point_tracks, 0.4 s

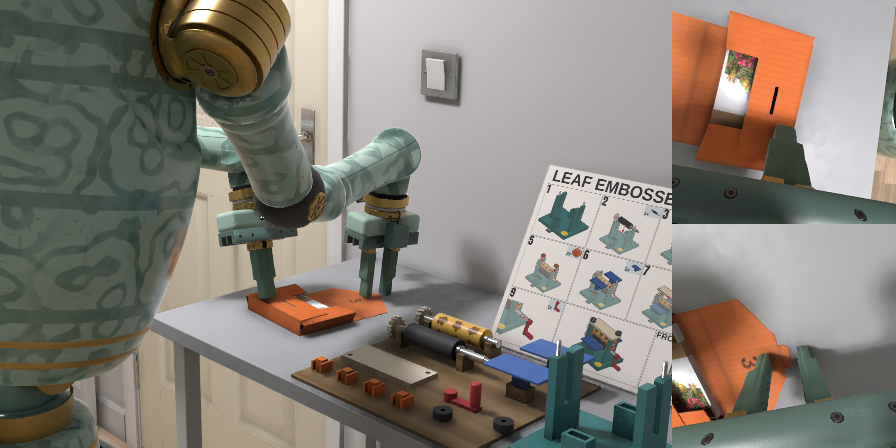R 62 100 1657, -10 96 25, 80 -7 59, 28. L -103 98 1575, 15 99 -5, -79 9 -61, 0. Camera 558, 1 -96 -27
0: (383.5, 212.8, 1.627)
1: (362.6, 288.6, 1.643)
2: (386.7, 285.5, 1.671)
10: (253.6, 209.3, 1.581)
11: (259.9, 289.9, 1.569)
12: (271.1, 288.2, 1.581)

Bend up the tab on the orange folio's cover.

0: (375.5, 214.7, 1.624)
1: (358.2, 291.4, 1.639)
2: (382.3, 287.2, 1.668)
10: (253.7, 211.6, 1.581)
11: (259.7, 292.2, 1.569)
12: (271.0, 290.5, 1.582)
